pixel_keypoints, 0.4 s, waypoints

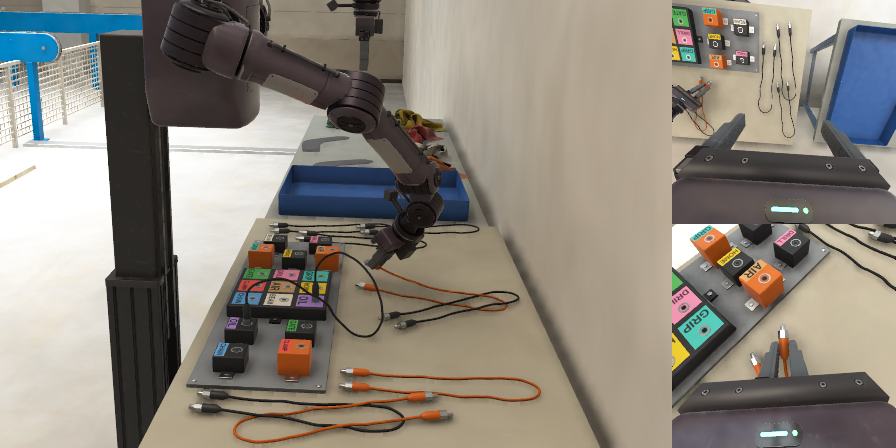R 94 88 1784, -46 58 67, 73 -19 66, 14. L 73 -419 2020, -2 95 30, 6 -30 95, 110. Base. Camera 670, 2 -95 -31

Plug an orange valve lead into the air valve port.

R554468493529516499537518491 L528189500527256500526263500 B500500500
